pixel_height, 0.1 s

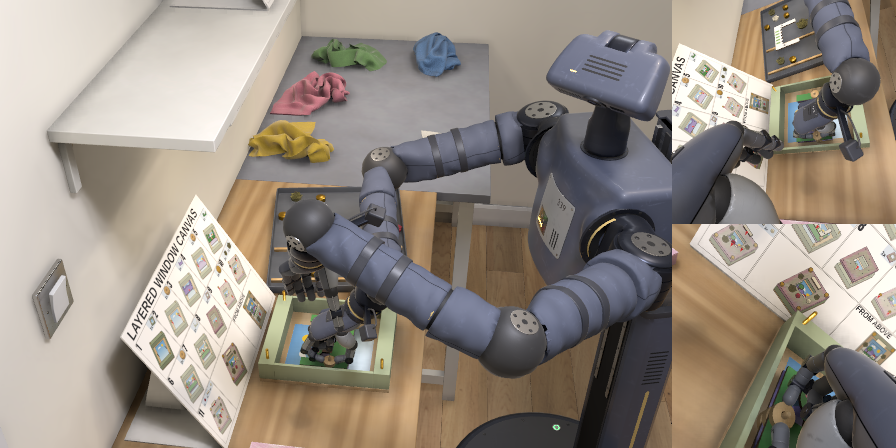R -33 1132 1106, 1 100 0, -99 1 14, 9, tips 18 29 106, 18 63 108, 6 44 67, -10 41 59, -21 41 53. L -29 853 956, 19 97 -18, 31 -23 -92, 96, tips 15 12 123, 21 -106 124, 4 -106 125, -13 -107 122, -28 -104 102. Base. Camera 1165, -1 59 81, 100 2 0

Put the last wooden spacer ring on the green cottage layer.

R328362033500500500498t500501500i500499500m500500500r500500501l500500501 L326306311500500500500 B500500500
